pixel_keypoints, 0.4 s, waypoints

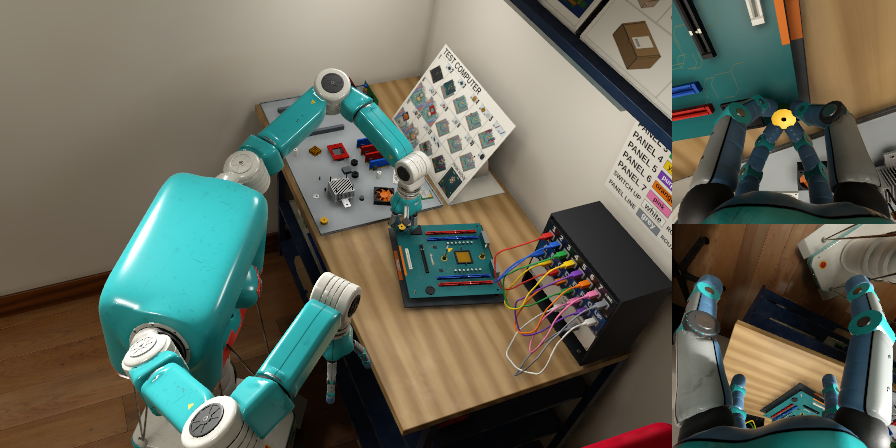R -12 268 1228, -6 68 73, -3 -73 68, 126, tips 0 -73 123, 72 0 123, 0 72 123, -72 0 123. L 180 4 1749, -5 68 73, -78 43 -46, 13, tips 0 16 124, 17 0 124, 0 -10 122, -10 0 122. Base. Camera 1326, 5 -68 -73

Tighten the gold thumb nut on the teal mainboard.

R496655500r500500500 L570455498561504500567500496t500486492i478500487m501516490r516500490 B500500500
